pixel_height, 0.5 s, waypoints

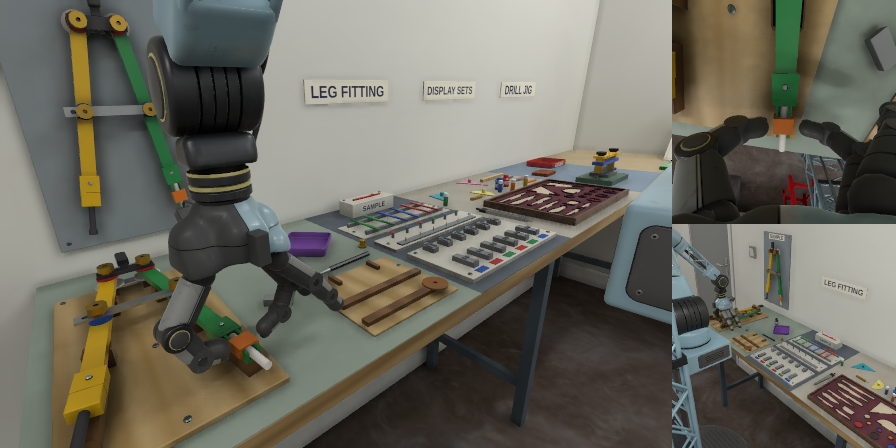R -116 259 336, 0 100 0, 69 0 72, 37, tips 0 -31 158, 30 122 159, 0 29 160, -30 122 159. Camera 297, -1 33 95, 100 4 0

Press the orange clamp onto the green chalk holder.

R245302092500500500499t500500500i500502498m500500500r500502499
